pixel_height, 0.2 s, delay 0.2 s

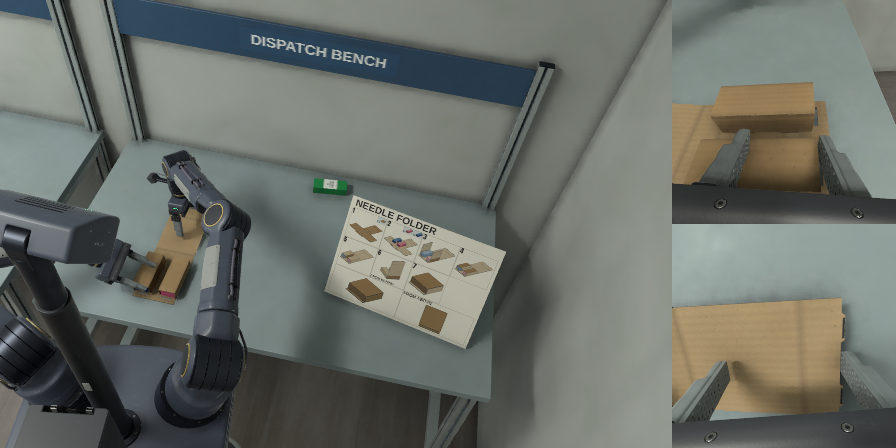R -334 1428 1164, -1 100 -3, 19 3 98, 101. L -407 1418 948, 84 54 -7, -19 18 -96, 61. Base. Camera 1462, 6 77 63, 100 -8 0

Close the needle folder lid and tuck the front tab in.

R182213076499500500499 L146276040499500501499 B500500500
